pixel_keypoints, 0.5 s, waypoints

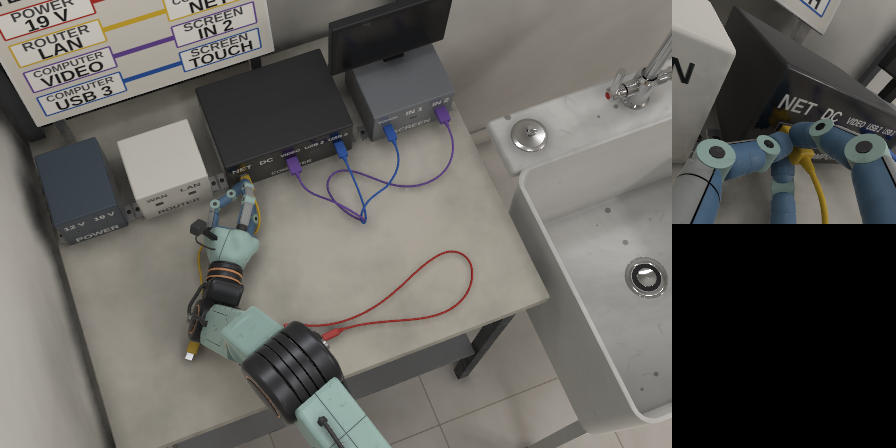R -167 -62 1529, 13 -91 40, 99 12 -5, 2, tips 0 -1 143, 12 6 145, -11 5 146. Base. Camera 1454, 1 -36 -93

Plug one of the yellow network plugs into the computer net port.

R393530502401437502410439502t500509495i481490488m520490487 B500500500
